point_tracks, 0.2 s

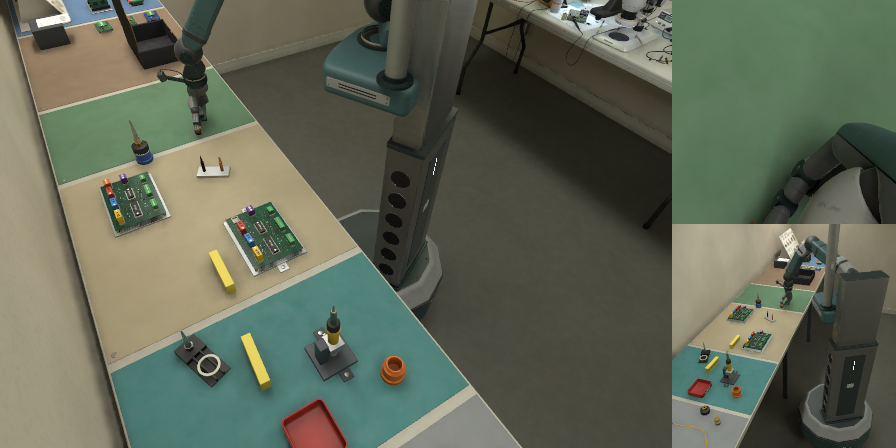R -422 -299 1384, 6 98 20, -10 -20 98, 13, tips 18 10 125, 20 36 110, 6 40 64. Base. Camera 849, 1 -66 -75
0: (194.7, 87.0, 1.360)
1: (198.5, 126.9, 1.368)
2: (200.6, 127.1, 1.400)
3: (0.018, 0.010, 0.125)
4: (0.020, 0.036, 0.110)
5: (0.006, 0.040, 0.064)
base: (0.000, 0.000, 0.000)

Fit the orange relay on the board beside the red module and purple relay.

0: (187.3, 88.0, 1.358)
1: (198.1, 127.2, 1.375)
2: (198.1, 127.4, 1.394)
3: (0.019, 0.015, 0.124)
4: (0.020, 0.035, 0.109)
